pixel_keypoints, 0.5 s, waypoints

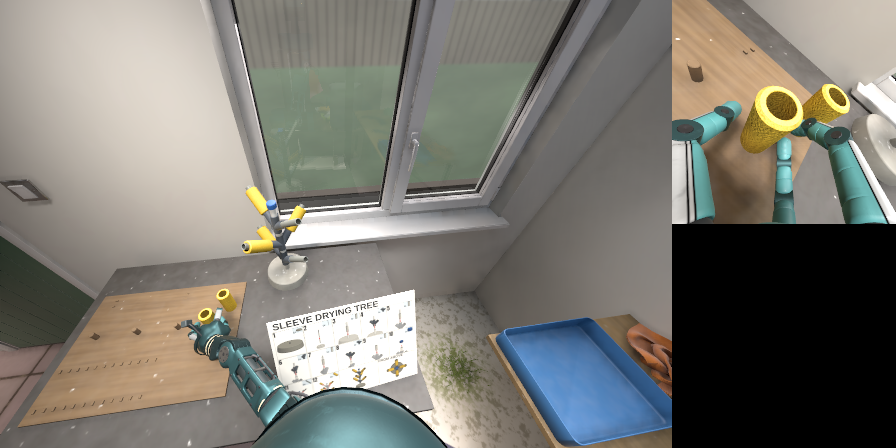R -422 333 796, -37 -15 92, 90 -29 31, 47, tips 0 -64 152, 14 8 152, -14 8 153. Base. Head 8 43. Camera 851, 0 -73 -68

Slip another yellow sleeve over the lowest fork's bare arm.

R377669500376641506387635494t500528500i493496500m507496499 B500500500 E500500
